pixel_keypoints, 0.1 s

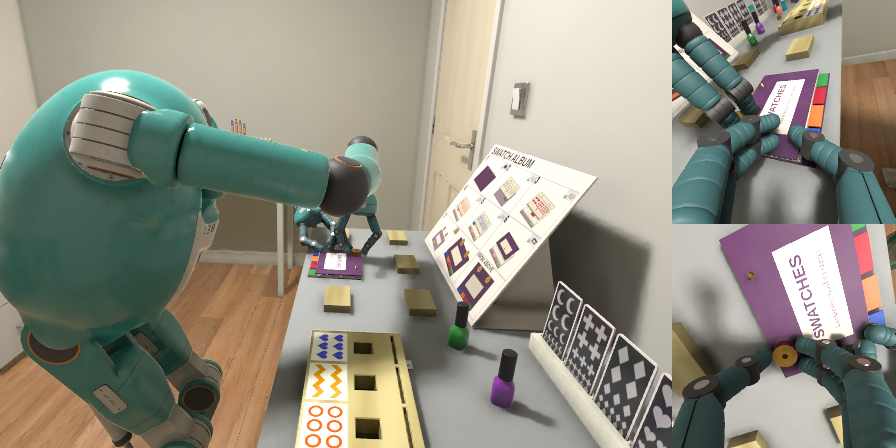R 51 58 981, -3 96 29, -93 -14 35, 24, tips 0 -20 144, 12 19 146, -12 22 147. L -28 53 1005, 36 67 -65, -91 39 -11, 8, tips 0 13 145, 12 -12 146, -12 -11 147. Base. Camera 388, 3 -95 -31

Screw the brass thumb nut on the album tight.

R522463500530534511509534490t500498500i500502500m500500500 L473487502481539503494530504t500509503i500500501m500499500 B500500500
